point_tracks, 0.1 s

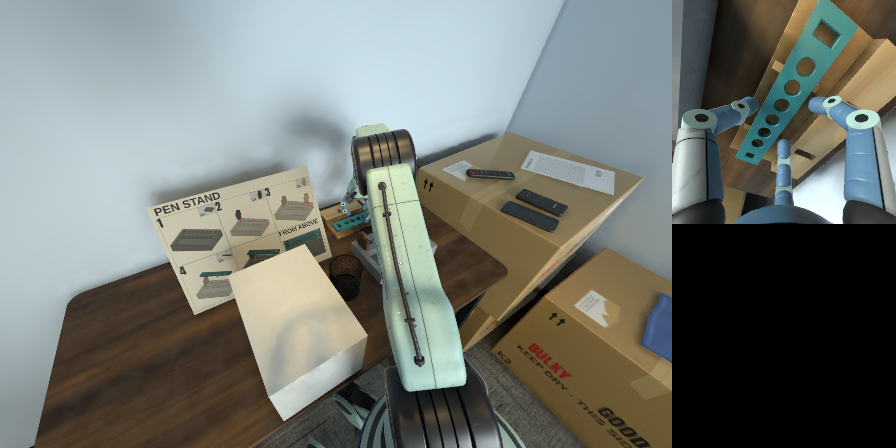R 87 -43 935, 1 74 67, -49 -58 65, 65, tips 0 -41 146, 35 20 147, -35 20 147. Base. Head -58 42. Camera 1384, 0 -74 -67
0: (360.4, 183.8, 0.855)
1: (365.0, 217.8, 0.908)
2: (352.2, 205.2, 0.963)
3: (0.000, -0.041, 0.146)
4: (0.035, 0.020, 0.147)
5: (-0.035, 0.020, 0.147)
base: (0.000, 0.000, 0.000)
head: (-1.010, 0.732)

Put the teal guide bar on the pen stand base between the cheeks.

0: (360.3, 186.5, 0.862)
1: (364.8, 220.0, 0.915)
2: (352.1, 207.3, 0.970)
3: (0.000, -0.042, 0.146)
4: (0.035, 0.021, 0.147)
5: (-0.035, 0.021, 0.146)
